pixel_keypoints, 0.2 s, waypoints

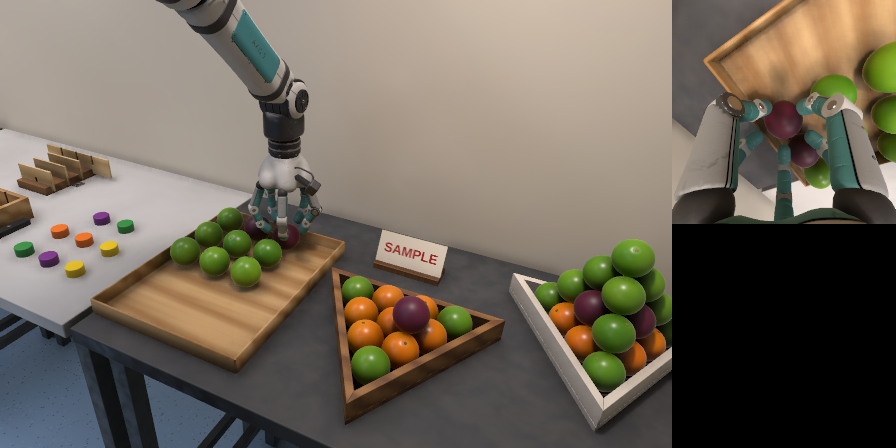R -99 0 997, -3 87 49, -95 -18 27, 56, tips 0 -36 147, 35 -11 147, 21 29 147, -21 29 147, -34 -11 147. Base. Camera 1404, 4 -87 -49

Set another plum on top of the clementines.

R448424507466511508434501506t500505500i495501500m498497500r503496500l504501500 B500500500
